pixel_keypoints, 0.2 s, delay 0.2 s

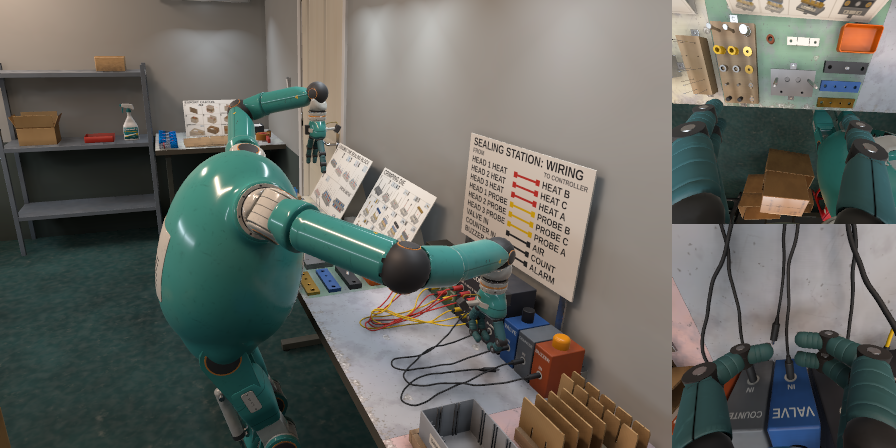R 351 284 1190, -1 94 33, -25 -32 91, 20, tips 0 -19 129, 12 19 130, -12 18 131. L -63 -204 1726, -1 94 34, 31 33 -89, 126, tips 0 75 145, 12 -74 147, -12 -74 147. Base. Camera 733, 1 -94 -34

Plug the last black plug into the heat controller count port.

R652614504651688504642674504t500500500i500500500m500500500 L480356500 B500500500
